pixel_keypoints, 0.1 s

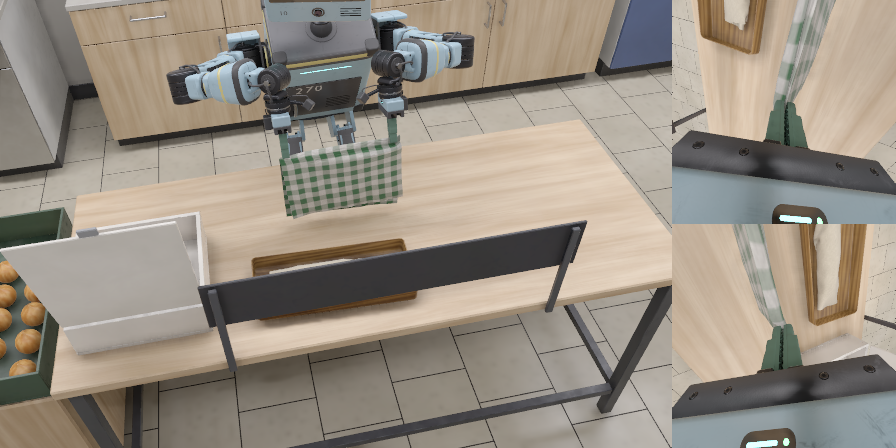R -141 -196 1762, 11 89 44, 16 42 -89, 2. L 161 -245 1798, 10 89 45, -17 -43 89, 3. Base. Camera 1386, -3 -70 -71

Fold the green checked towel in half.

R444335491449398488450399492 L555312492556372493558377488 B500500500
